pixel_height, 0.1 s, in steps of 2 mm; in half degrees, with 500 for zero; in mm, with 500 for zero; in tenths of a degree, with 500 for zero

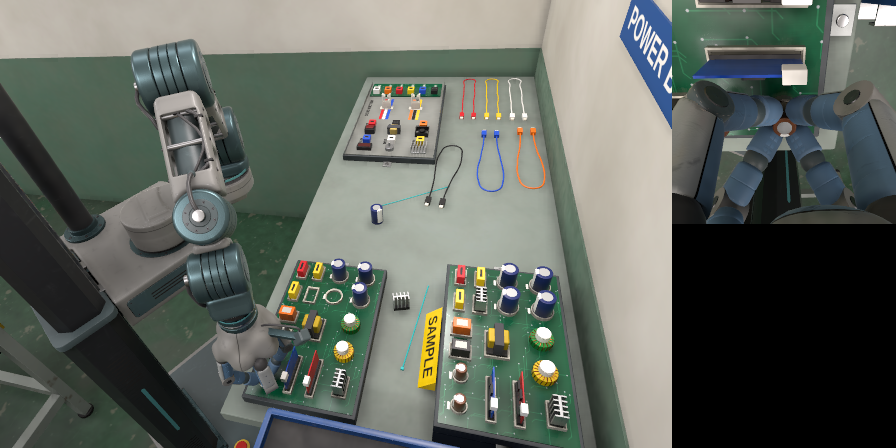R -210 678 368, -1 100 -3, -86 -2 -51, 12, tips 0 -15 155, 15 0 155, 0 16 155, -15 0 155. Base. Camera 1531, -8 68 73, 99 12 0

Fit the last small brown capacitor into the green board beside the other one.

R261371428500500500504t500497500i503500500m500503500r497500500
